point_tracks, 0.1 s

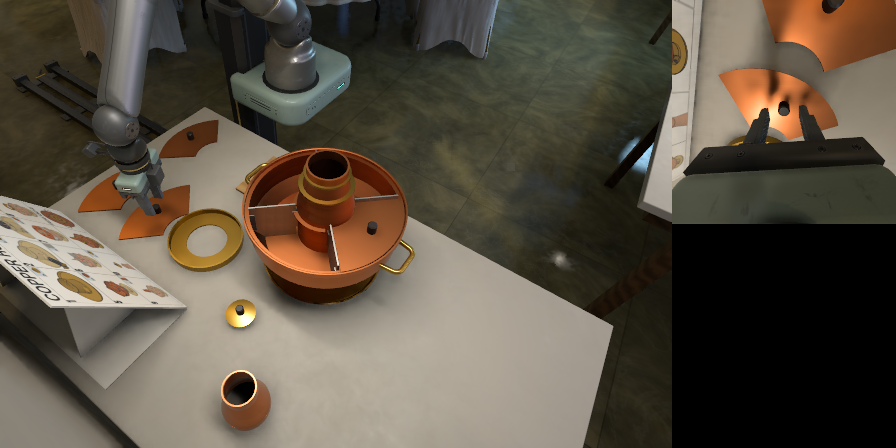R -424 -51 915, -6 60 80, 8 -79 60, 42. Base. Camera 1456, 6 -61 -79
0: (134.5, 164.0, 0.820)
1: (147.6, 211.6, 0.896)
2: (157.3, 191.3, 0.934)
base: (0.000, 0.000, 0.000)

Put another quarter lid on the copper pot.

0: (137.1, 169.1, 0.832)
1: (150.5, 214.0, 0.911)
2: (158.4, 197.1, 0.943)
